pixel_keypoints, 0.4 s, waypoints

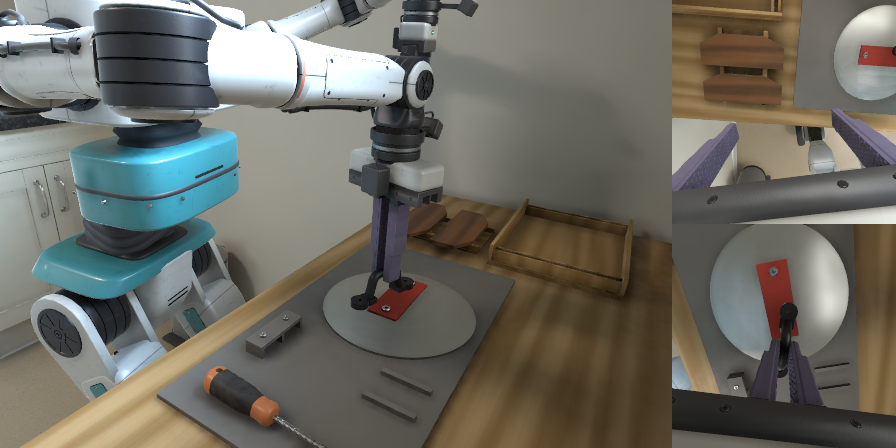R 72 65 649, -3 92 38, 63 32 -71, 13. L 147 -212 880, -3 92 39, -35 35 -87, 128. Base. Camera 416, 3 -92 -39

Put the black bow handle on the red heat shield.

R572446575559553560571559582 L580240501565347501581330501 B500500500
